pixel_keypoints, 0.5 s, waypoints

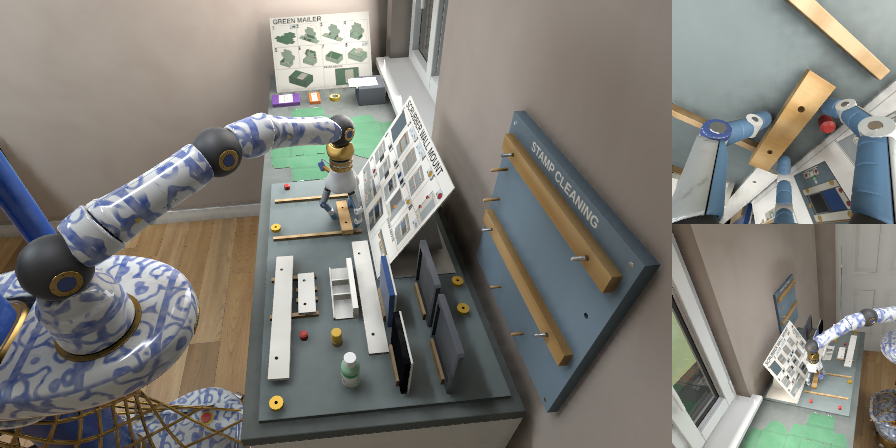R 21 -28 1174, 5 79 61, 99 -11 7, 73, tips 0 -25 147, 47 27 147, -47 27 147. Base. Camera 801, -4 -74 -67

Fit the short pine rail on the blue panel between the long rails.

R505428500494485501519482499t500516498i497498500m503498500 B500500500
